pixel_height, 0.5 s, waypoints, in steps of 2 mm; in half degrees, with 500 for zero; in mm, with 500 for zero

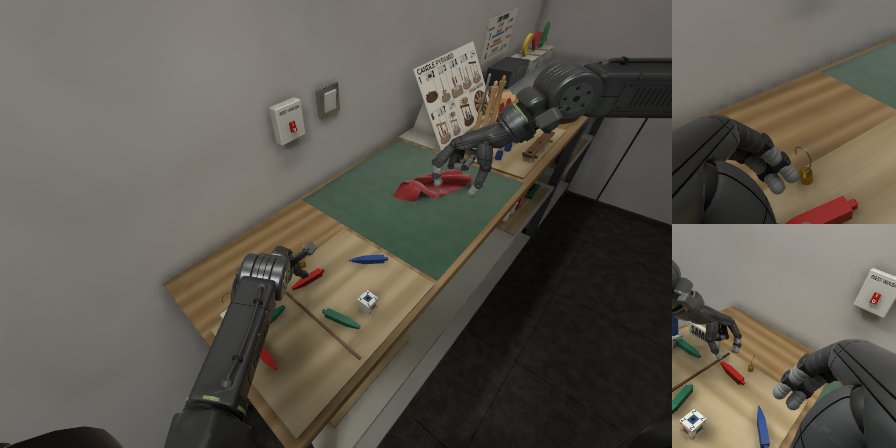R 187 334 454, -28 90 -34, -84 -6 54, 46, tips 13 10 105, 20 68 105, 5 69 105, -8 33 56, -18 33 50. L -118 532 447, 40 87 29, 59 0 -81, 30, tips 13 -18 104, 20 -60 105, 5 -61 105, -8 -34 56, -17 -32 50. Camera 1460, -5 67 74, 100 7 0

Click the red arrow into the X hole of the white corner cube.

R413230520524432511499t500500500i500500500m500499500r500500499l501500500 L299268464500500500501t500500500i500500500m500500500r500500500l500500500
